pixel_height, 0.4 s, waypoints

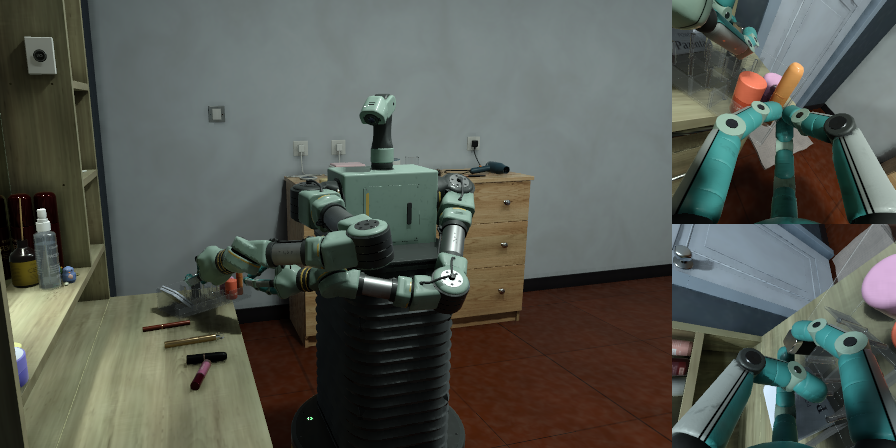R -362 411 1320, -68 36 65, 22 93 -28, 25, tips 0 28 102, 18 7 147, -12 9 147. L -222 442 1352, -90 13 42, 13 -83 54, 2, tips 0 7 146, 10 -5 148, -8 -4 148. Camera 488, 0 21 98, 100 1 0

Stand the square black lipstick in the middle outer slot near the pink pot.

R194273072500500500485t500500500i497502498m503501497 L251279045500500500498t500496498i488507493m508499497
